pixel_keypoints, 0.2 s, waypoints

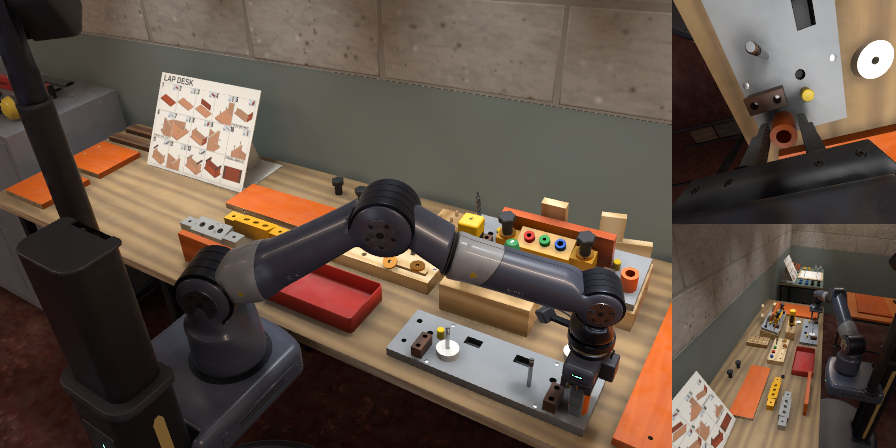R 412 295 1048, 9 83 55, 57 -50 65, 40. Base. Camera 899, -9 -83 -55

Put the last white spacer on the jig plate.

R750681499734778498747739501 B500500500
